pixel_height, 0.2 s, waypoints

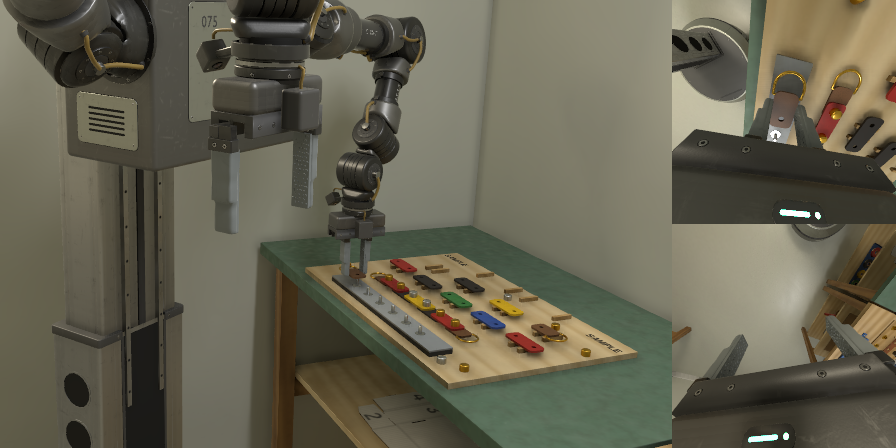R -56 203 787, 0 100 0, 52 0 85, 110. L 64 571 1726, 0 100 0, 91 0 41, 31. Base. Camera 627, 1 27 96, 100 -5 0

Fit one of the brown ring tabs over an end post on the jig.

R266206425 L354269054500501500469 B500500500
